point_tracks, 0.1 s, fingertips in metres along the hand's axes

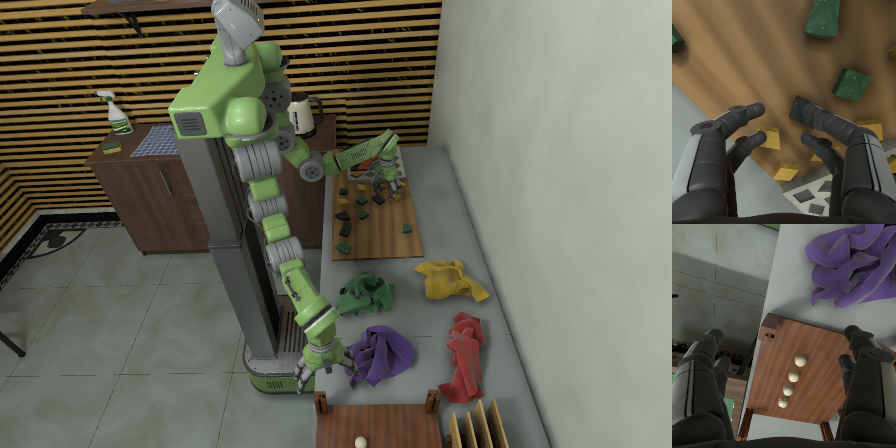R -22 379 997, 7 74 67, 96 -24 17, 126, tips 18 -74 147, 18 74 147, -18 74 147, -18 -74 147. L 211 -131 1681, 6 73 68, -83 -35 44, 41, tips 18 28 146, 18 -29 146, -18 -28 146, -18 28 146. Base. Camera 1129, -6 -73 -68
0: (321.9, 348.5, 0.916)
1: (297.9, 382.3, 0.985)
2: (353.6, 364.8, 1.009)
3 thumb: (0.018, -0.074, 0.147)
4 index: (0.018, 0.074, 0.147)
5 middle: (-0.018, 0.074, 0.147)
6 ring: (-0.018, -0.074, 0.147)
10: (385.5, 168.8, 1.599)
11: (378.4, 189.8, 1.694)
12: (391.0, 194.3, 1.667)
13 thumb: (0.018, 0.028, 0.146)
14 index: (0.018, -0.029, 0.146)
15 middle: (-0.018, -0.028, 0.146)
16 ring: (-0.018, 0.028, 0.146)
base: (0.000, 0.000, 0.000)

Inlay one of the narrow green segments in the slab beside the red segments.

0: (322.1, 348.7, 0.916)
1: (298.1, 382.4, 0.985)
2: (353.9, 364.9, 1.009)
10: (392.4, 176.4, 1.559)
11: (384.1, 198.6, 1.649)
12: (398.5, 201.2, 1.631)
